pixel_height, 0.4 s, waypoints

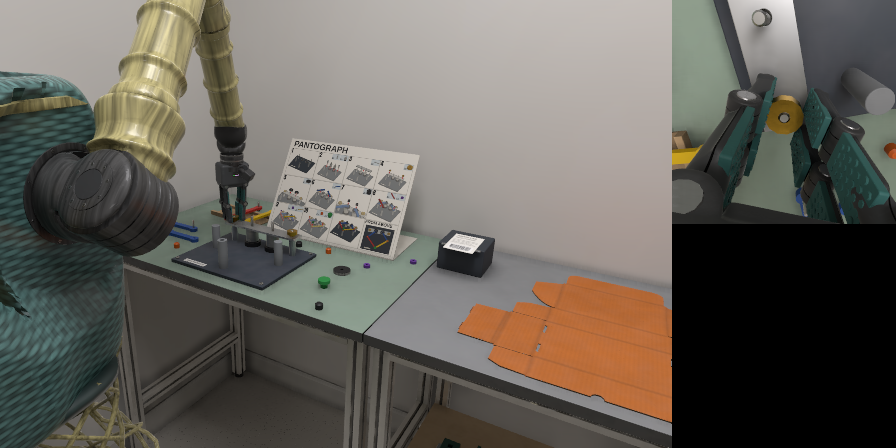R -276 473 1368, -1 100 0, -85 -1 -53, 24. Base. Camera 563, 1 34 94, 100 -3 0

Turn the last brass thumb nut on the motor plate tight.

R233212090500500499512 B500500500
